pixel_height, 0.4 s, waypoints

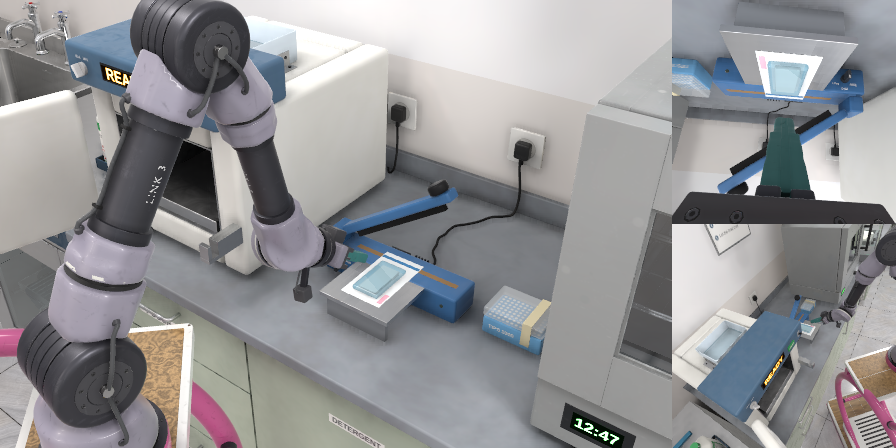R 32 802 1108, 50 59 63, -78 0 62, 0. Camera 961, -1 55 84, 100 1 0

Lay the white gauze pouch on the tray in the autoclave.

R357258156502498498500
